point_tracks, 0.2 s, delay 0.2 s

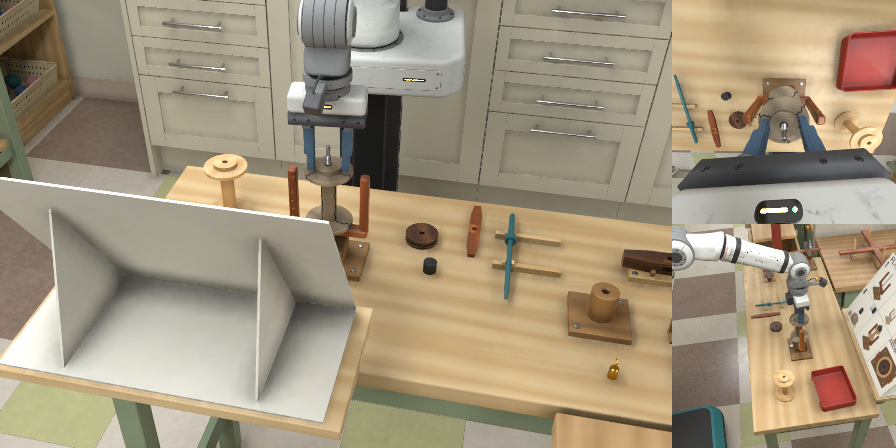R -11 -95 1161, 0 79 61, -99 -7 9, 41. Camera 830, 0 -79 -61
0: (327.1, 89.0, 1.088)
1: (347.6, 161.4, 1.159)
2: (307.9, 159.0, 1.164)

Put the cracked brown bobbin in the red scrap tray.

0: (327.4, 75.1, 1.075)
1: (344.4, 149.5, 1.145)
2: (310.9, 147.1, 1.151)
